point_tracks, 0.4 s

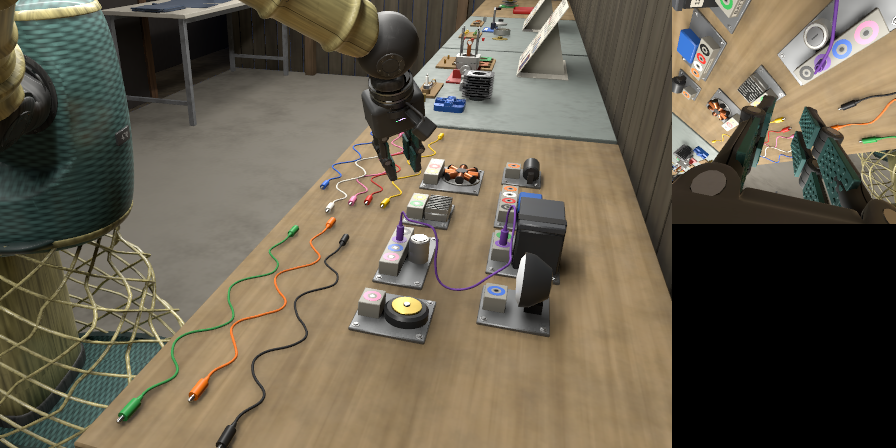R 105 -107 971, 16 56 81, -93 35 -6, 30. Base. Camera 501, 0 -90 -44
0: (392.5, 105.0, 0.874)
1: (412.6, 152.6, 0.972)
2: (384.6, 163.1, 0.969)
base: (0.000, 0.000, 0.000)

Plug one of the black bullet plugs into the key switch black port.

0: (348.0, 159.3, 0.889)
1: (374.2, 184.8, 0.998)
2: (345.3, 185.3, 1.008)
